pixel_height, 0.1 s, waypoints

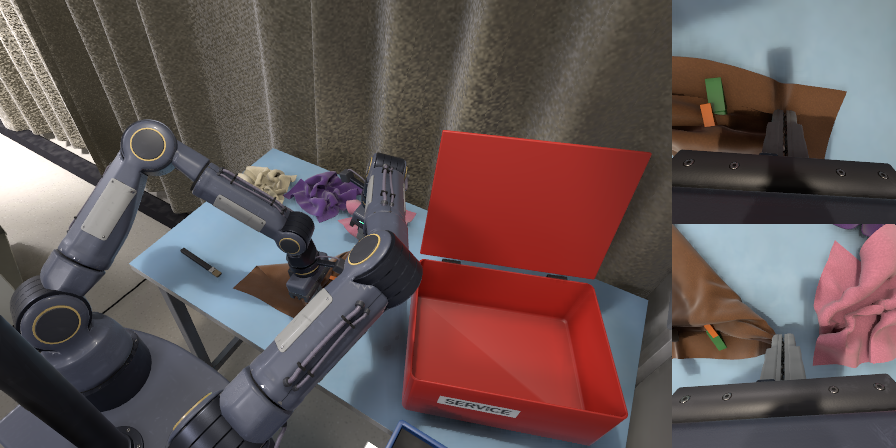R 66 780 722, -18 98 11, 53 0 85, 1. L -41 852 569, 19 98 -9, -44 0 -90, 2. Base. Camera 868, 0 72 70, 100 0 0

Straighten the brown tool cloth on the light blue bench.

R361233088500500499499 L317302014500500500498 B500500500
